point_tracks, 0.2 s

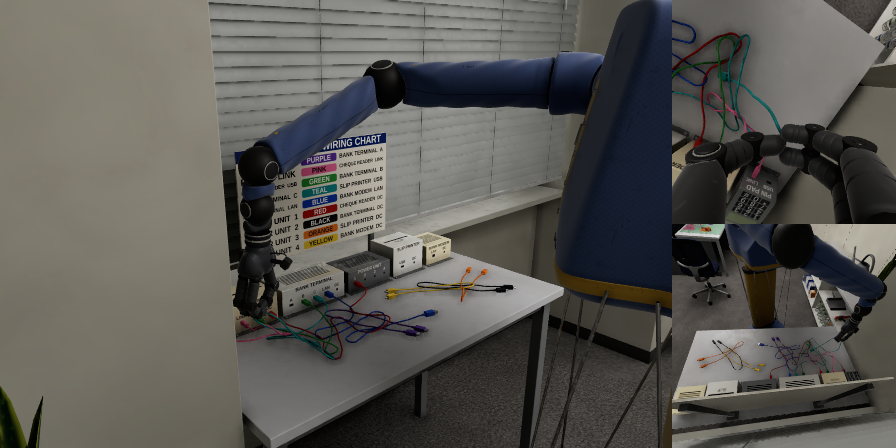R -186 213 1266, -3 95 31, -43 27 -87, 0, tips 0 -10 158, 15 6 159, -15 5 160. Camera 721, -2 -96 -29
0: (257.1, 265.4, 1.229)
1: (259.9, 310.0, 1.275)
2: (255.3, 313.4, 1.258)
3: (0.000, -0.010, 0.158)
4: (0.015, 0.006, 0.159)
5: (-0.015, 0.005, 0.160)

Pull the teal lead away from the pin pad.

0: (257.7, 254.9, 1.211)
1: (260.7, 300.5, 1.257)
2: (256.4, 303.9, 1.239)
3: (0.000, -0.006, 0.156)
4: (0.015, 0.004, 0.158)
5: (-0.015, 0.000, 0.158)
